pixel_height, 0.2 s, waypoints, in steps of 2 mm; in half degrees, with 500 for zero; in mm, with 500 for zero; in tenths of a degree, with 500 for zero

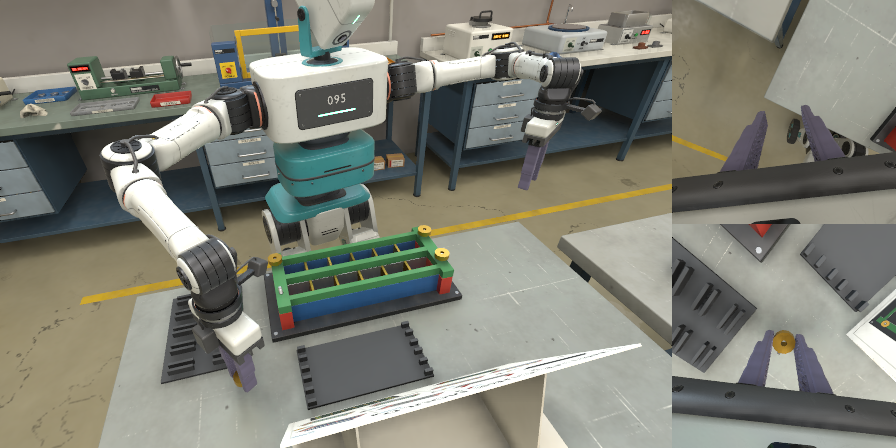R -191 593 371, 0 100 -1, 73 -1 -68, 30. L 469 483 829, 0 100 0, -65 0 -76, 50. Base. Camera 1464, -3 59 81, 100 4 0

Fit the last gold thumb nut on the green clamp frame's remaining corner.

R254319468501471500470 L527178491501501500500 B500500500
